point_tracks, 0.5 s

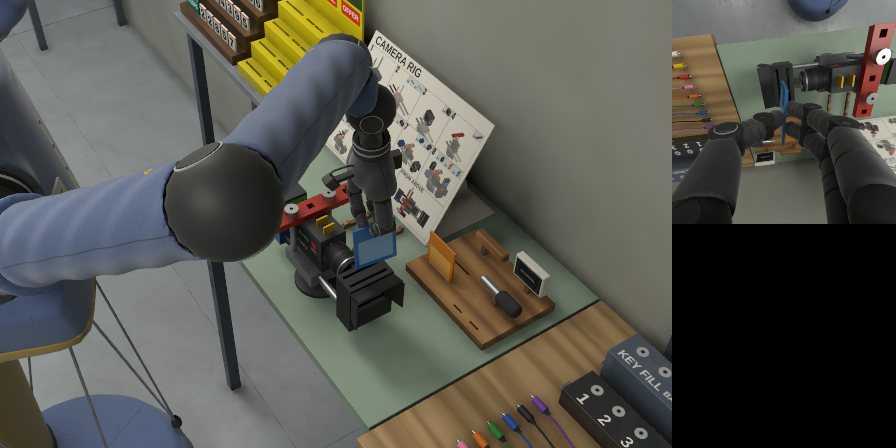R 65 -2 1496, 5 64 76, -38 -69 61, 0, tips 0 -10 176, 15 11 178, -15 11 177. Base. Camera 1342, -1 -71 -70
0: (371.4, 173.8, 1.405)
1: (375.0, 225.9, 1.490)
2: (370.3, 217.8, 1.502)
3: (0.000, -0.010, 0.176)
4: (0.015, 0.011, 0.178)
5: (-0.015, 0.011, 0.177)
base: (0.000, 0.000, 0.000)

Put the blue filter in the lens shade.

0: (364.5, 186.0, 1.407)
1: (368.4, 236.6, 1.494)
2: (361.9, 229.1, 1.505)
3: (0.000, 0.006, 0.169)
4: (0.015, -0.002, 0.172)
5: (-0.015, -0.001, 0.173)
